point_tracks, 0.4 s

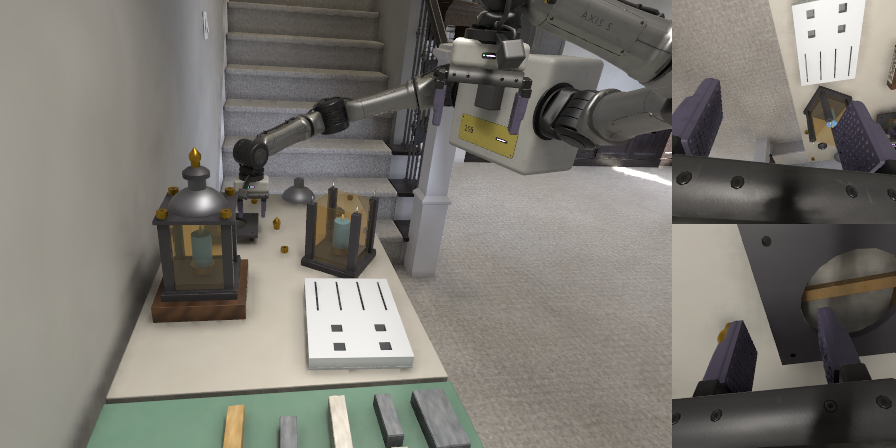R -244 -37 1271, -6 90 43, -99 1 -15, 53. L 198 -149 621, -6 90 43, -96 -17 21, 94. Base. Camera 603, 7 -90 -43
0: (250.3, 171.2, 1.219)
1: (263.8, 210.4, 1.277)
2: (238.4, 210.4, 1.265)
10: (492.9, 26.0, 0.569)
11: (433.8, 113.7, 0.633)
12: (516.4, 123.1, 0.610)
base: (0.000, 0.000, 0.000)

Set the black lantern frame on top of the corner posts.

0: (251.0, 183.7, 1.237)
1: (262.6, 222.0, 1.293)
2: (240.3, 221.9, 1.283)
10: (493.0, 25.8, 0.569)
11: (433.9, 113.6, 0.633)
12: (516.5, 123.0, 0.609)
